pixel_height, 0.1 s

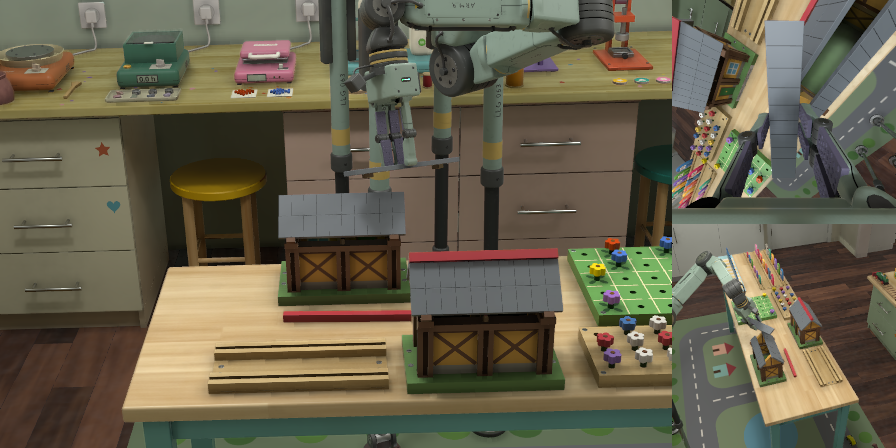R 89 603 1602, 10 92 -38, -51 37 78, 37. Base. Camera 831, -1 41 91, 100 3 0

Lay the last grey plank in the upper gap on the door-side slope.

R383155226493516495487 B500500500
